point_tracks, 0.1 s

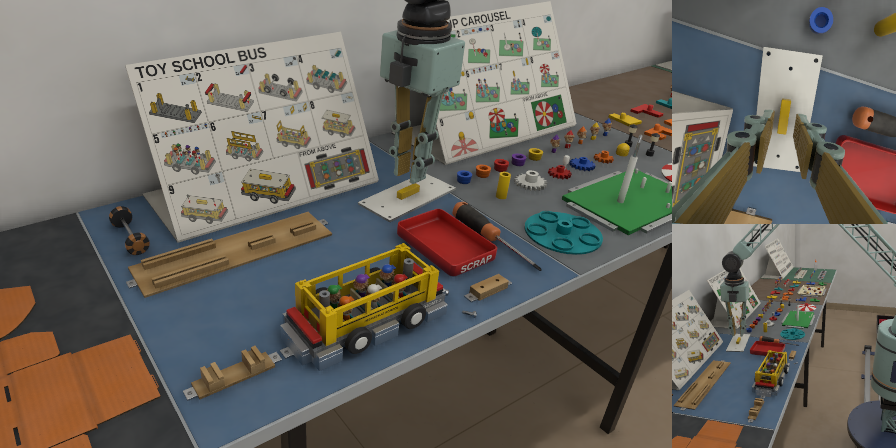R 140 -109 1126, -2 84 54, 67 41 -62, 28. Base. Camera 579, 2 -84 -54
0: (415.6, 104.1, 1.061)
1: (400.2, 160.4, 1.141)
2: (419.2, 169.5, 1.111)
base: (0.000, 0.000, 0.000)

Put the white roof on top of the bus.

0: (414.8, 115.8, 1.074)
1: (399.6, 170.7, 1.153)
2: (418.4, 179.9, 1.123)
